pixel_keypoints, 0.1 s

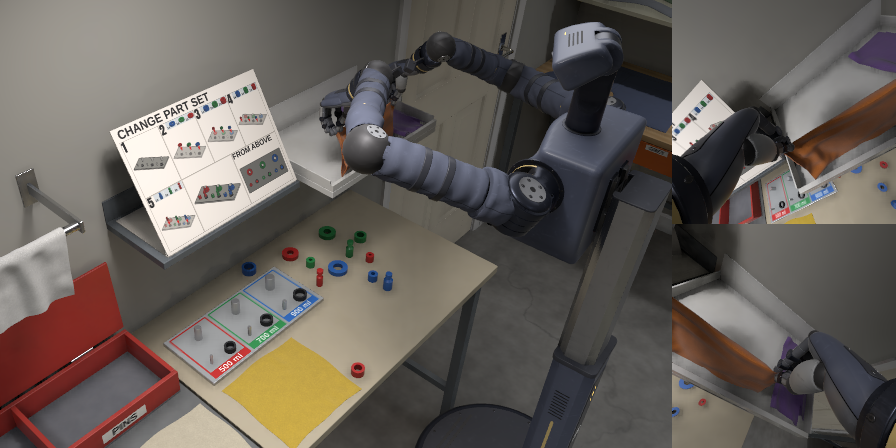R 149 -336 1912, -11 75 66, -77 -48 42, 0, tips 15 40 125, 22 50 126, 3 47 125, -13 47 122, -27 48 109. L 8 -241 1780, -9 76 64, 74 48 -47, 0, tips 13 -51 123, 21 -47 125, 3 -50 126, -13 -47 122, -28 -49 109. Base. Camera 1431, 4 -79 -62

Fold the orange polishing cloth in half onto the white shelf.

R558262508556324507550319507t506541476i496476487m503489493r500500500l500501500 L502299509502364508496360508t508466479i497521488m502514492r500499500l500500500 B500500500
